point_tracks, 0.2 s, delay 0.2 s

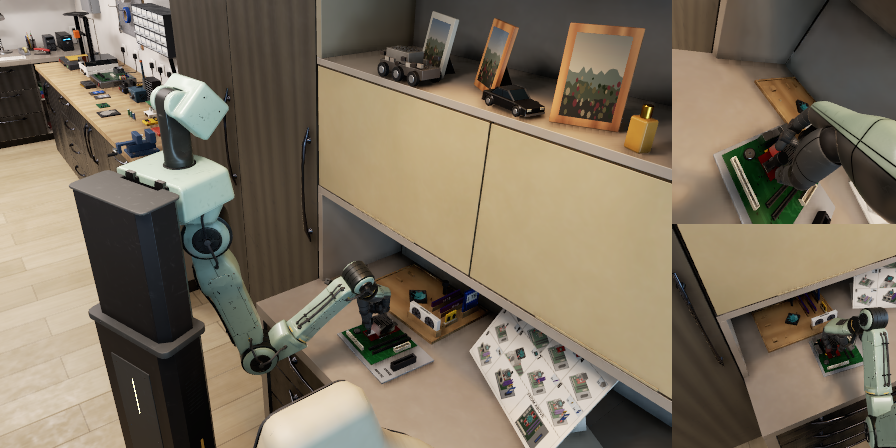R 102 290 1703, -1 88 47, 50 -40 77, 12, tips 11 34 149, 30 76 150, 8 54 84, -13 51 75. Base. Camera 1148, 1 -88 -47
0: (370.0, 285.4, 1.646)
1: (366.1, 320.8, 1.690)
2: (370.8, 315.2, 1.715)
3: (0.011, 0.034, 0.149)
4: (0.030, 0.076, 0.150)
5: (0.008, 0.054, 0.084)
6: (-0.013, 0.051, 0.075)
base: (0.000, 0.000, 0.000)

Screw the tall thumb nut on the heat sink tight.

0: (370.0, 285.3, 1.646)
1: (367.0, 319.6, 1.695)
2: (370.0, 316.1, 1.710)
3: (0.013, 0.053, 0.147)
4: (0.030, 0.056, 0.146)
5: (0.008, 0.054, 0.083)
